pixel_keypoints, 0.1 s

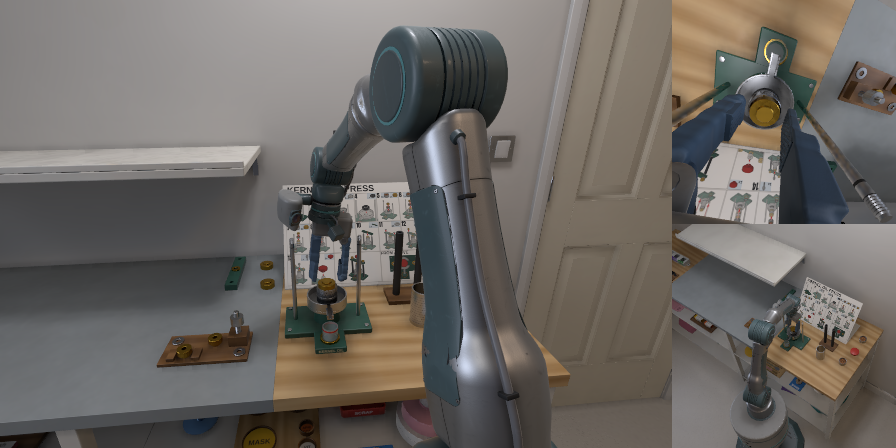R -44 114 797, -14 93 34, -99 -9 -14, 48. Base. Camera 515, -1 -94 -35

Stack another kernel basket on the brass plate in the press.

R489500458501578461465574458 B500500500
